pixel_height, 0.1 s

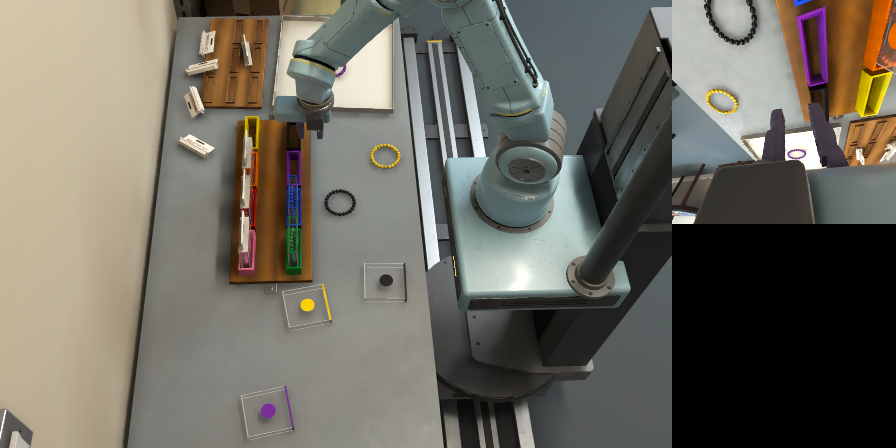R -35 1161 941, 1 100 2, -100 0 4, 25. Base. Camera 1281, 0 85 53, 100 0 0

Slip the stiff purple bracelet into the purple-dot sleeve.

R322113112500502500500 B500500500
